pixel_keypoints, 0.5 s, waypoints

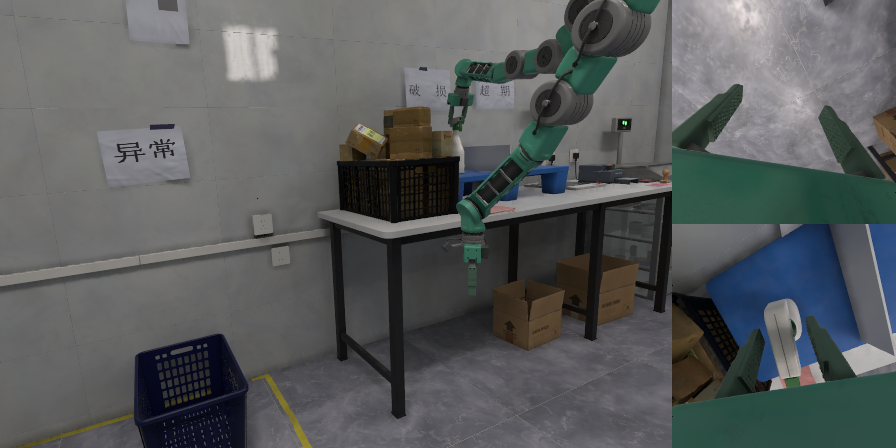R 581 -487 1913, -3 87 50, 97 -10 23, 55. L 427 192 1237, 5 98 18, 34 -19 92, 104. Base. Camera 1047, -5 -98 -18

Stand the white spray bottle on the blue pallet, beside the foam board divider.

R627296478610335476633334482 L635535500 B500500500
